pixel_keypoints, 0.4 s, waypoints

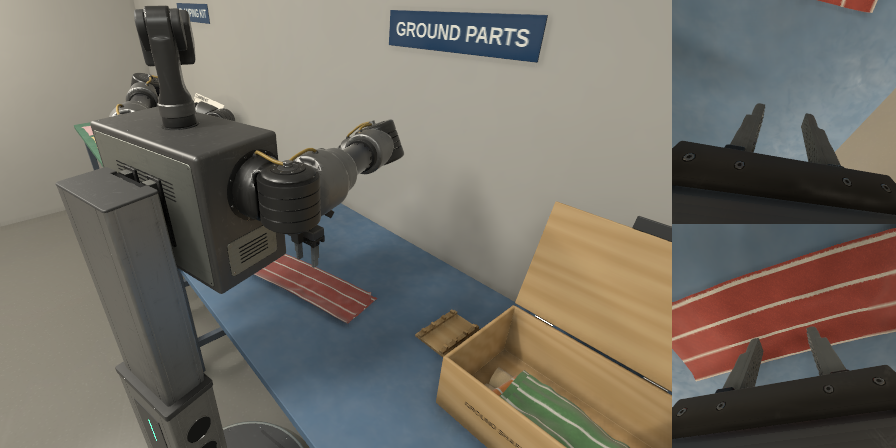R -87 106 1244, 2 87 49, 75 31 -59, 55. L -367 -74 1439, 2 86 50, -62 41 -68, 46. Base. Camera 803, -1 -87 -49

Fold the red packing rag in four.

R467528532460570529478583533 L390420500 B500500500
